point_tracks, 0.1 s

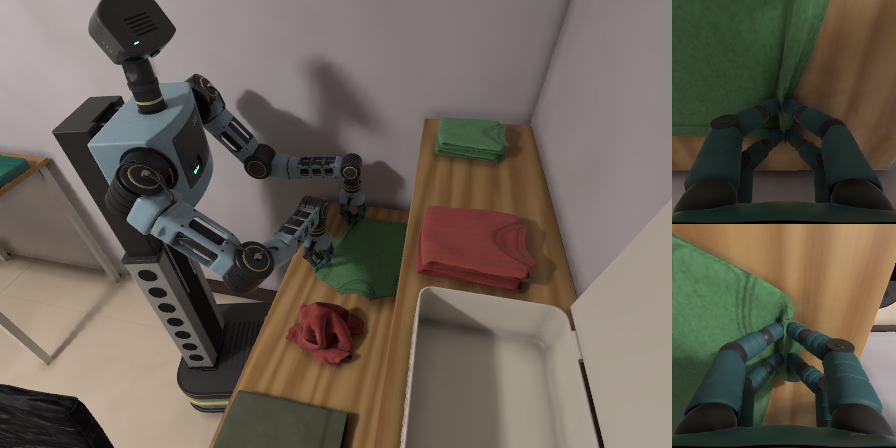R -53 117 1215, 4 73 68, -97 -14 21, 0, tips 19 -7 132, 19 9 132, -19 8 132, -19 -7 132. L 61 -22 1360, 5 74 67, -97 -14 22, 0, tips 19 5 132, 19 -10 132, -19 -8 132, -19 8 133. Base. Camera 921, -5 -74 -67
0: (315.9, 232.6, 1.134)
1: (321.6, 259.8, 1.213)
2: (315.7, 258.8, 1.217)
3: (0.019, -0.007, 0.132)
4: (0.019, 0.009, 0.132)
5: (-0.019, 0.008, 0.132)
6: (-0.019, -0.007, 0.132)
10: (351.2, 190.6, 1.279)
11: (349.1, 216.6, 1.362)
12: (354.5, 217.4, 1.358)
13: (0.019, 0.005, 0.132)
14: (0.019, -0.010, 0.132)
15: (-0.019, -0.008, 0.132)
16: (-0.019, 0.008, 0.133)
base: (0.000, 0.000, 0.000)

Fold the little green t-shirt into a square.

0: (316.0, 231.2, 1.131)
1: (321.9, 258.7, 1.209)
2: (315.8, 257.7, 1.214)
3: (0.019, 0.022, 0.113)
4: (0.019, -0.032, 0.101)
5: (-0.019, -0.031, 0.101)
6: (-0.019, 0.032, 0.102)
10: (351.3, 189.4, 1.276)
11: (349.1, 215.6, 1.359)
12: (354.6, 216.3, 1.354)
13: (0.019, -0.024, 0.112)
14: (0.019, 0.029, 0.102)
15: (-0.019, 0.031, 0.101)
16: (-0.019, -0.033, 0.100)
